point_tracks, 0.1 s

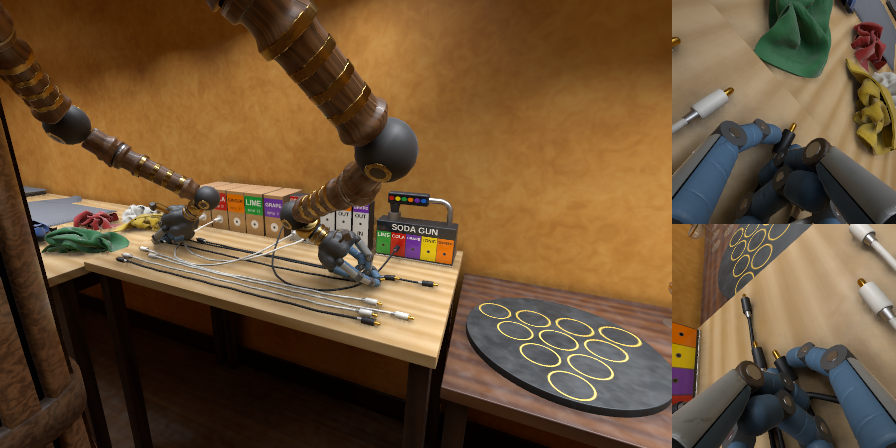R 107 151 938, 78 62 3, -59 73 34, 0, tips 0 21 144, 18 0 179, 0 -25 102, -17 0 179. L -641 55 1243, -76 50 43, -57 -82 -4, 0, tips 0 -21 146, 17 0 179, 0 25 103, -18 0 179. Base. Camera 429, 1 -96 -29
0: (339.7, 250.7, 0.935)
1: (375.8, 275.1, 0.935)
2: (371.2, 279.9, 0.942)
3: (0.000, 0.021, 0.144)
4: (0.018, 0.000, 0.179)
5: (0.000, -0.025, 0.102)
6: (-0.017, 0.000, 0.179)
10: (179.0, 221.7, 1.192)
11: (159.2, 235.8, 1.243)
12: (162.4, 240.2, 1.244)
13: (0.000, -0.021, 0.146)
14: (0.017, 0.000, 0.179)
15: (0.000, 0.025, 0.103)
16: (-0.018, 0.000, 0.179)
base: (0.000, 0.000, 0.000)

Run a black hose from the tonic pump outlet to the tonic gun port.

0: (339.5, 253.0, 0.936)
1: (375.7, 277.1, 0.936)
2: (371.1, 282.0, 0.943)
3: (0.000, 0.027, 0.139)
4: (0.017, 0.000, 0.179)
5: (0.000, -0.025, 0.111)
6: (-0.018, 0.000, 0.179)
10: (179.6, 223.3, 1.194)
11: (159.5, 237.0, 1.244)
12: (162.6, 241.4, 1.245)
13: (0.000, -0.027, 0.138)
15: (0.000, 0.025, 0.111)
16: (-0.017, 0.000, 0.179)
